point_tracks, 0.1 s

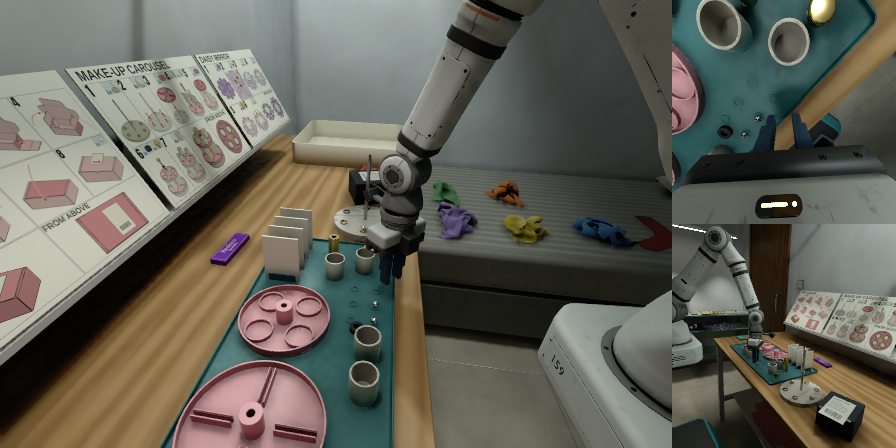R 112 103 683, -2 86 50, 81 -28 52, 23. Camera 483, 2 -87 -50
0: (397.0, 222.4, 0.623)
1: (382.3, 277.5, 0.672)
2: (397.6, 269.9, 0.694)

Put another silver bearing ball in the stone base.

0: (386.1, 233.9, 0.602)
1: (371.7, 290.0, 0.651)
2: (387.7, 281.9, 0.673)
